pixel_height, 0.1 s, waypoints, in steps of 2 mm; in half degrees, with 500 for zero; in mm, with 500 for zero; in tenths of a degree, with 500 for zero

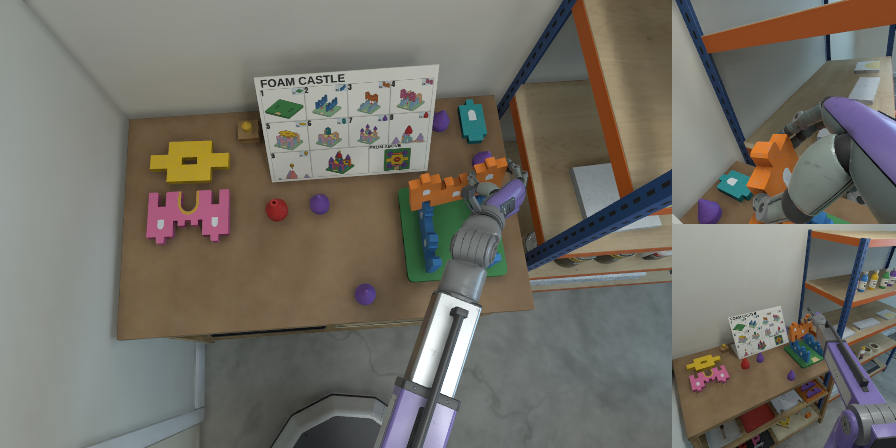R 326 922 384, -10 62 78, 97 -12 23, 61, tips 16 8 122, 24 85 123, 7 84 123, -8 29 64, -17 31 56. Base. Camera 2004, 0 96 28, 100 0 0

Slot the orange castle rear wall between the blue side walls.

R497170539505506505485t500512499i499492500m500493499r500499499l500500501 B501501500
